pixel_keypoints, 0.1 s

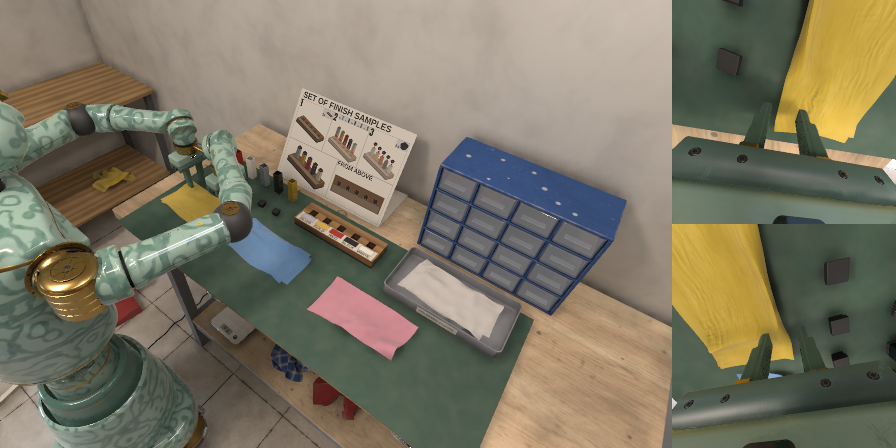R -325 -67 1220, -5 69 72, 61 -55 57, 33. L -456 -142 1281, -4 69 72, -61 55 -57, 32. Base. Camera 884, 5 -69 -72

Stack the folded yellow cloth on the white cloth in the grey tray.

R390425506388477505401464505 L353392507354444507367432506 B500500500
